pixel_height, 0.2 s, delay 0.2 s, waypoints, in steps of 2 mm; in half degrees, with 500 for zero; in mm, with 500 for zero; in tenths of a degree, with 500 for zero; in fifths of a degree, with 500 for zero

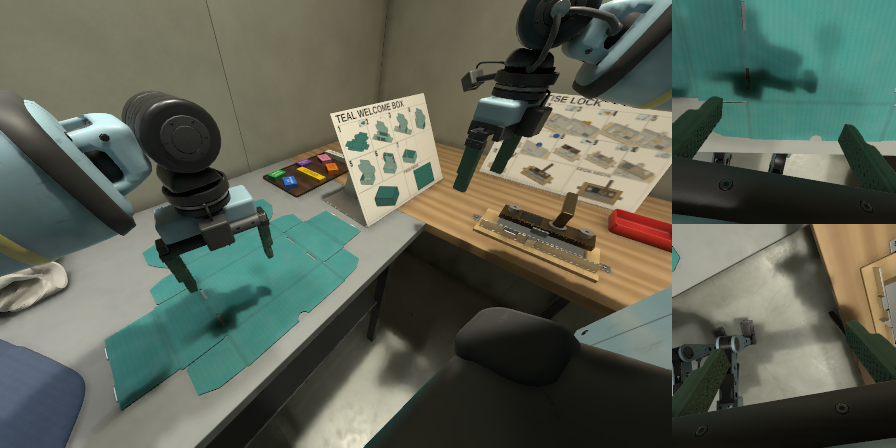R 257 181 363, 0 100 0, 83 0 56, 110. L -168 280 239, 0 100 0, 82 0 57, 110. Base. Head -34 39. Camera 1197, 0 63 78, 100 0 0

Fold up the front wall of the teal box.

R481173508500500500500 L231264459500500500500 B502505456
